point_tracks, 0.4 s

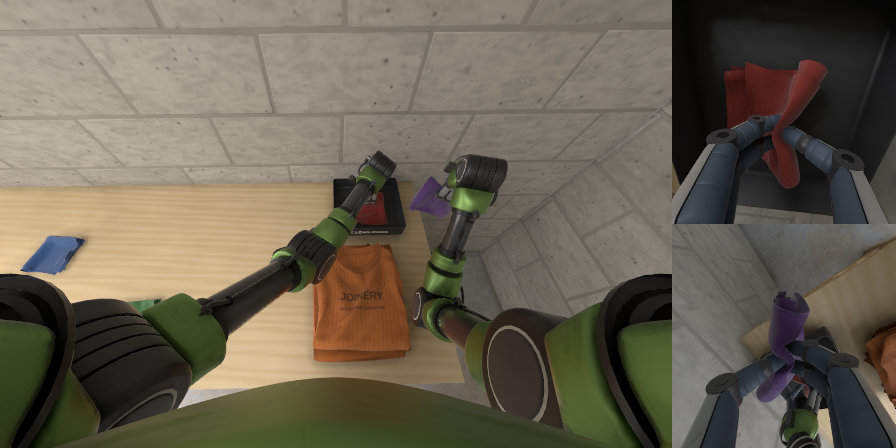R 339 -102 710, 0 29 96, -45 85 -26, 0, tips 0 -5 141, 12 7 144, -12 7 144. L 130 -103 897, 0 57 82, -2 -82 57, 0, tips 0 7 141, 12 -9 145, -12 -9 145. Base. Head 0 58. Camera 771, 0 -53 -85
0: (462.6, 171.3, 0.595)
1: (442.8, 188.2, 0.713)
2: (440.8, 193.4, 0.707)
3: (0.000, -0.005, 0.141)
4: (0.012, 0.007, 0.144)
5: (-0.012, 0.007, 0.144)
10: (371.6, 175.1, 0.798)
11: (367.3, 195.5, 0.903)
12: (367.8, 199.3, 0.892)
13: (0.000, 0.007, 0.141)
14: (0.012, -0.009, 0.145)
15: (-0.012, -0.009, 0.145)
base: (0.000, 0.000, 0.000)
head: (0.000, 1.011)

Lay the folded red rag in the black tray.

0: (462.6, 171.3, 0.595)
1: (442.9, 188.2, 0.713)
2: (440.8, 193.4, 0.707)
3: (0.000, 0.009, 0.133)
4: (0.012, -0.005, 0.138)
5: (-0.012, -0.005, 0.138)
10: (370.2, 176.7, 0.829)
11: (366.1, 195.4, 0.935)
12: (366.6, 199.2, 0.924)
13: (0.000, -0.009, 0.133)
14: (0.012, 0.006, 0.138)
15: (-0.012, 0.006, 0.138)
